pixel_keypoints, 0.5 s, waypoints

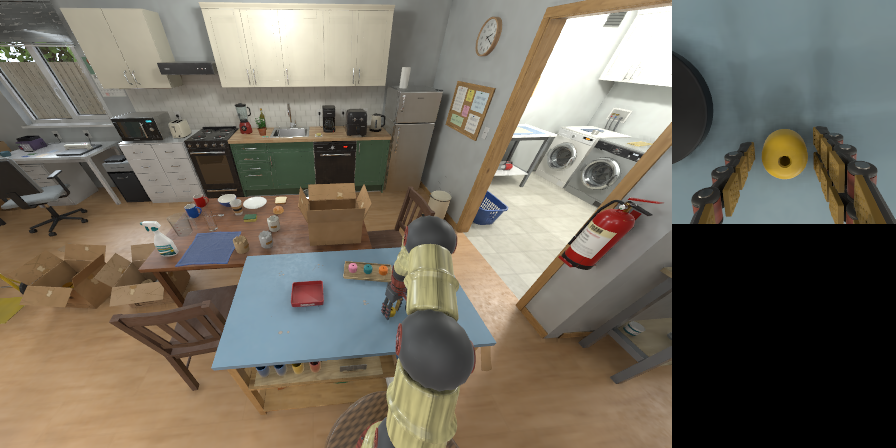R 264 409 1060, -1 80 61, -87 29 -39, 58. Base. Camera 1000, 0 -79 -61

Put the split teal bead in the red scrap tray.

R568583443570603451555616444
